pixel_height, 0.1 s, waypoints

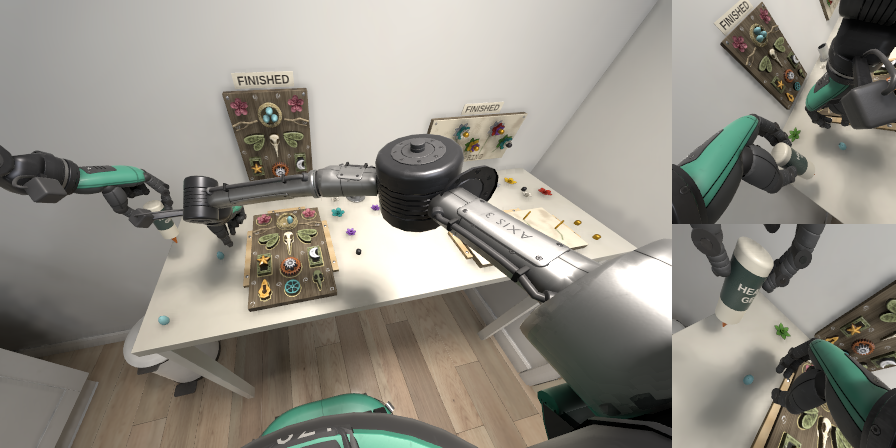R -265 434 371, 0 100 -1, -34 1 94, 23, tips 15 28 125, 23 66 126, 6 65 126, -10 41 66, -21 39 59. L -388 337 358, 5 99 10, -48 11 -87, 28, tips 15 -25 124, 24 -68 125, 6 -68 125, -10 -43 55, -22 -42 51. Base. Head -12 42. Camera 498, 1 72 69, 100 -1 0

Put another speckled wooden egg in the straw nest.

R220241058500505500499t500500500i500500500m500500500l499500499 L155210162500500500485t500491498i498505499m500503499r500500500l501501501 B500500500 E500499
